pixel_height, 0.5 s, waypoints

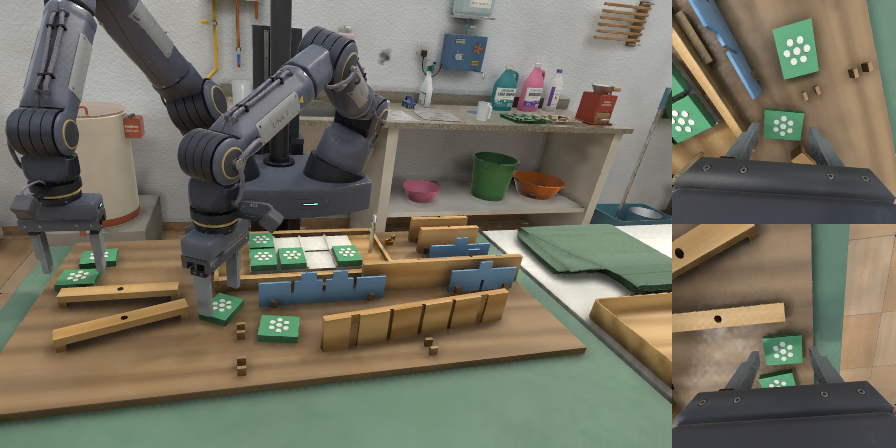R -413 399 604, 0 100 0, -98 0 -20, 70. L -155 399 547, 0 100 0, -31 0 -95, 70. Base. Camera 452, 3 43 90, 100 -7 0

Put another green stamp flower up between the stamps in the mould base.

R074263052 L221302033 B500500500
